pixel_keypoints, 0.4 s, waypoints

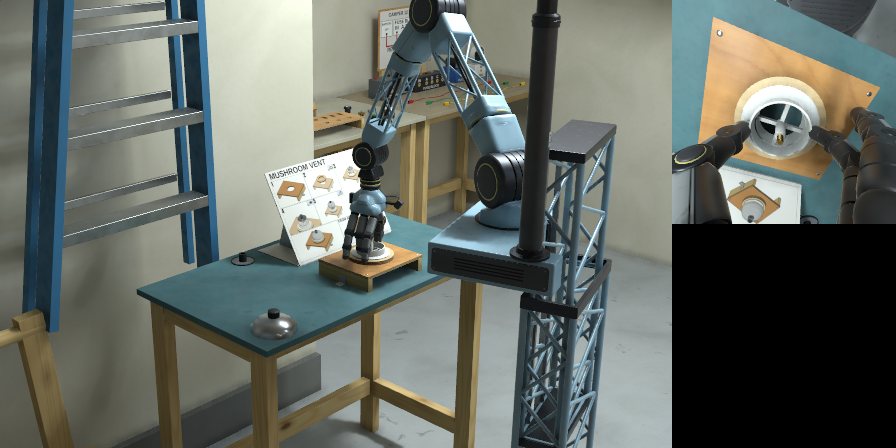R 99 61 2890, 0 95 32, -45 29 -84, 77, tips 0 -56 176, 30 95 176, 0 44 177, -30 95 176. Camera 1989, 0 -94 -34

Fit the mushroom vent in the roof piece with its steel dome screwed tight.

R533471499540520501524537498t500499500m500501500r500500500
